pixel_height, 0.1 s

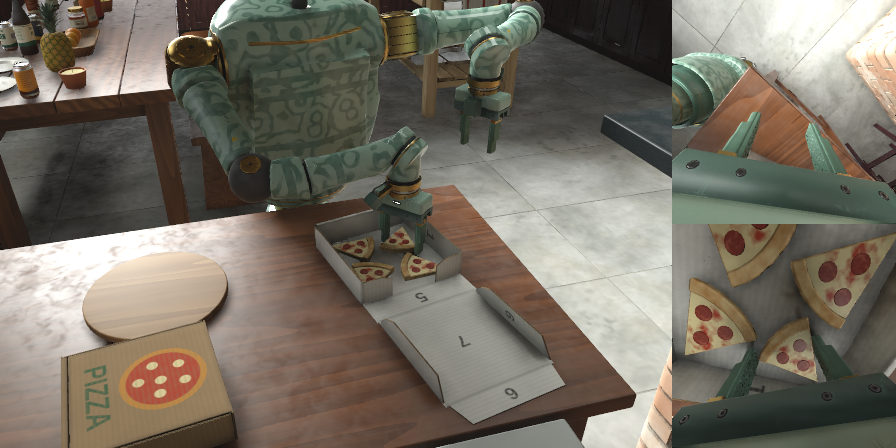R 117 701 1058, 1 100 1, -80 0 59, 70. L 298 564 1241, 0 100 1, 70 1 -72, 60. Base. Camera 718, -2 53 85, 100 3 0

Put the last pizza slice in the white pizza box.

R401240017500500500519 L477142154
